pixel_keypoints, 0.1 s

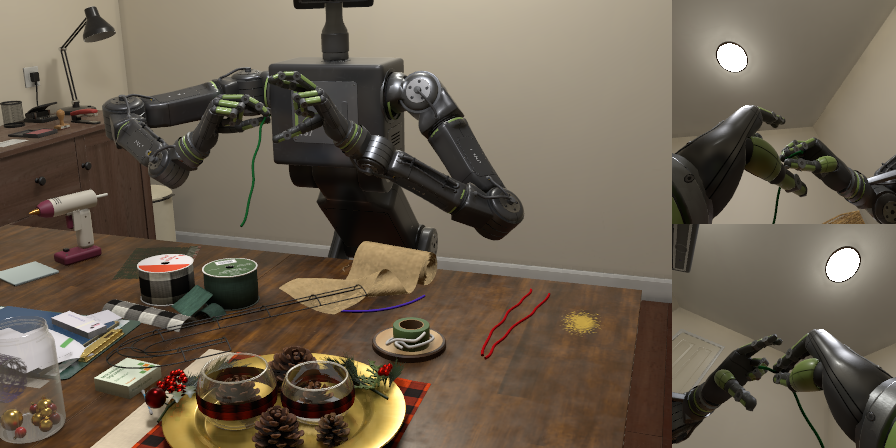R -140 -209 1552, 99 2 -17, -5 -93 -36, 0, tips 15 37 126, 23 51 126, 8 51 127, -10 41 60, -21 40 54. L -114 -222 1571, -96 11 -26, 3 95 30, 96, tips 15 12 123, 23 -102 125, 6 -105 125, -10 -40 66, -21 -39 59. Camera 580, -3 -96 -29

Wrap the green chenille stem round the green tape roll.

R366336500426345501426326499t501512497i499498499m499494497r500500500l500500500 L504321497446366495443290498t500487501i501510500m501513500r500500500l500499500
